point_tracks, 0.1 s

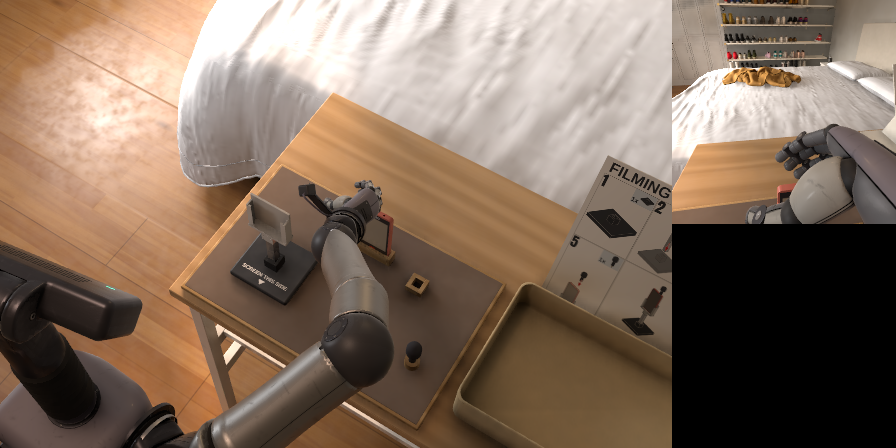R 16 -51 1536, -35 -20 91, 88 -39 26, 49, tips 12 7 105, 18 68 105, 3 69 105, -10 69 102. Base. Camera 1513, 0 -53 -85
0: (371.9, 205.8, 1.427)
1: (327.0, 201.2, 1.527)
2: (362.0, 185.9, 1.545)
3: (0.012, 0.007, 0.105)
4: (0.018, 0.068, 0.105)
5: (0.003, 0.069, 0.105)
6: (-0.010, 0.069, 0.102)
base: (0.000, 0.000, 0.000)

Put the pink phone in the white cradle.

0: (397.4, 202.7, 1.444)
1: (347.6, 204.9, 1.538)
2: (373.0, 187.0, 1.558)
3: (0.013, 0.018, 0.104)
4: (0.018, 0.063, 0.105)
5: (0.003, 0.066, 0.105)
6: (-0.010, 0.068, 0.102)
